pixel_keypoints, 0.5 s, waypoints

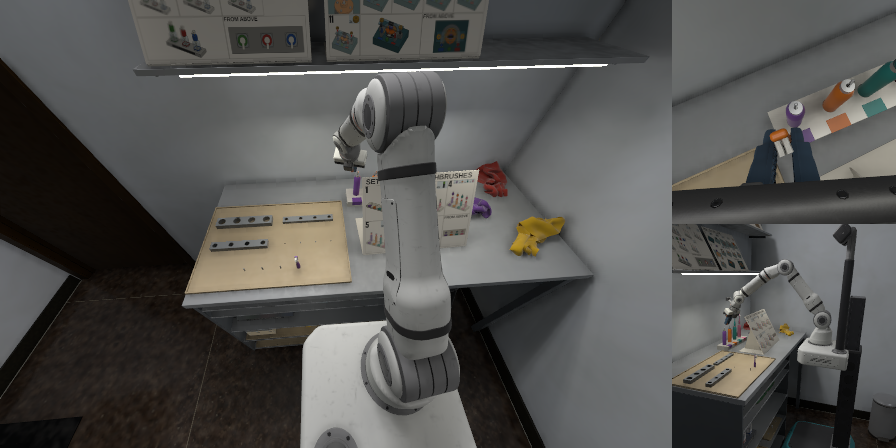R 65 -222 890, 14 15 98, 97 20 -17, 13. Base. Camera 759, 0 -63 -77

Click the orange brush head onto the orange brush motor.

R540381520536402516541403519
